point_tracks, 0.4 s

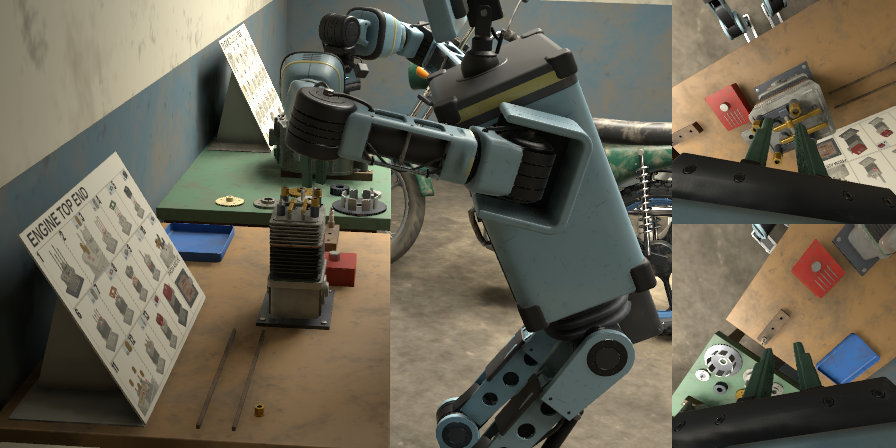R 0 -229 2061, -3 95 32, -64 23 -73, 25. L -43 -86 1762, -3 95 32, -68 22 -70, 28. Base. Camera 760, 3 -95 -32
0: (337.0, 69.4, 2.022)
1: (341.5, 120.8, 2.077)
2: (328.7, 123.7, 2.044)
10: (314.2, 117.8, 1.724)
11: (304.2, 180.8, 1.745)
12: (321.4, 176.3, 1.779)
base: (0.000, 0.000, 0.000)

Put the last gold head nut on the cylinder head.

0: (336.9, 69.4, 2.021)
1: (341.4, 120.8, 2.077)
2: (328.6, 123.7, 2.043)
10: (304.5, 134.7, 1.647)
11: (303.7, 201.7, 1.663)
12: (303.6, 194.0, 1.708)
